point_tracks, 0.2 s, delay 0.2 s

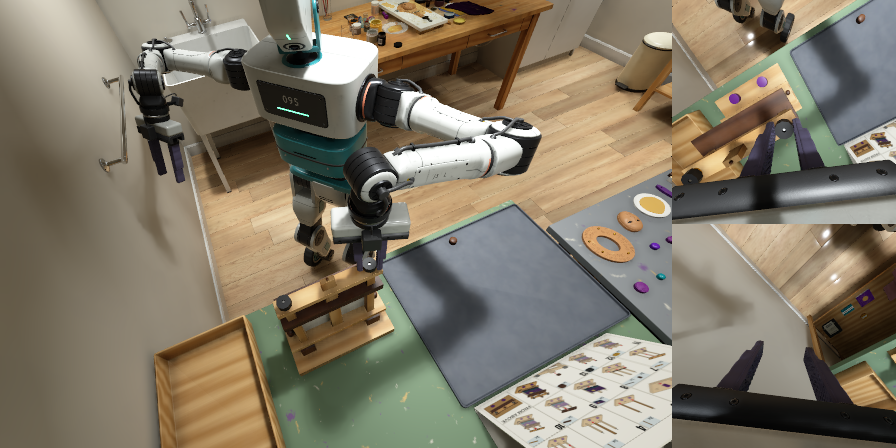R -497 -150 950, -9 80 59, 88 34 -33, 66. L 69 81 655, 8 58 81, 100 -8 -5, 29. Base. Camera 906, -8 -58 -81
0: (160.4, 134.7, 0.880)
1: (160.0, 169.2, 0.965)
2: (180.3, 177.4, 0.936)
10: (368.5, 229.4, 0.557)
11: (380.2, 261.2, 0.653)
12: (356.6, 262.9, 0.656)
base: (0.000, 0.000, 0.000)

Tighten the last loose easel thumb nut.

0: (160.5, 134.7, 0.880)
1: (160.0, 169.2, 0.965)
2: (180.3, 177.5, 0.936)
10: (368.6, 229.8, 0.557)
11: (375.0, 268.3, 0.645)
12: (361.2, 256.7, 0.663)
